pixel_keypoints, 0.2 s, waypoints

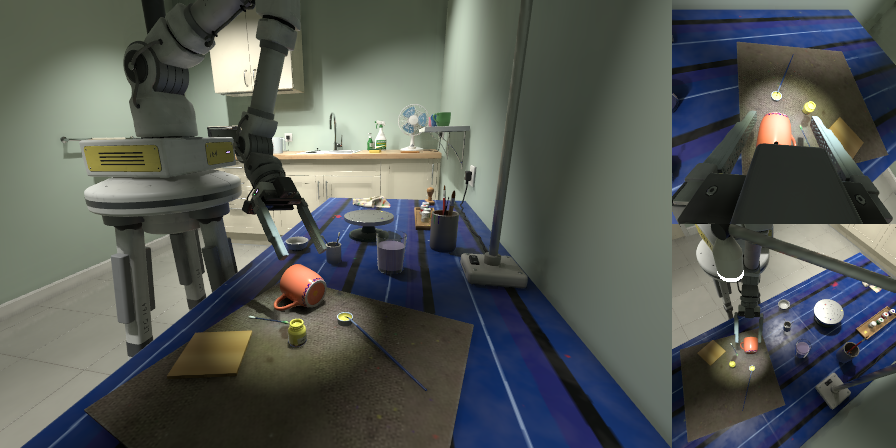R -60 44 535, 45 82 -35, -68 5 -74, 80. Camera 302, -2 -96 -28

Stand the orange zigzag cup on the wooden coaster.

R441470506485544508444556508
